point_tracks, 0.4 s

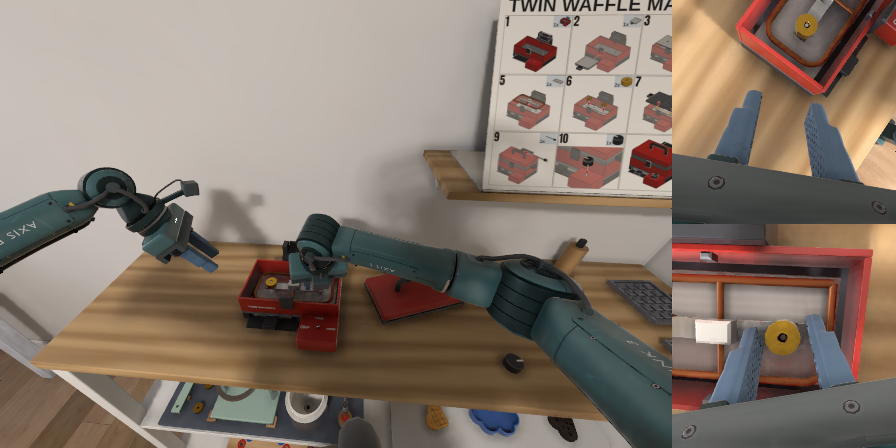R -42 136 586, -7 55 83, 98 -10 15, 36. L -262 73 529, 47 62 64, 32 55 -77, 36. Base. Head 4 36. Camera 523, 0 -81 -58
0: (317.4, 259.3, 0.486)
1: (304.6, 283.4, 0.581)
2: (328.6, 280.2, 0.590)
10: (157.6, 222.3, 0.453)
11: (209.1, 266.9, 0.507)
12: (210.6, 249.4, 0.550)
base: (0.000, 0.000, 0.000)
head: (0.073, 0.621)

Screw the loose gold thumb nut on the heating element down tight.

0: (315.0, 244.0, 0.514)
1: (305.5, 285.7, 0.579)
2: (327.8, 277.7, 0.598)
10: (157.7, 222.4, 0.453)
11: (209.1, 266.9, 0.508)
12: (210.6, 249.4, 0.550)
head: (0.073, 0.624)
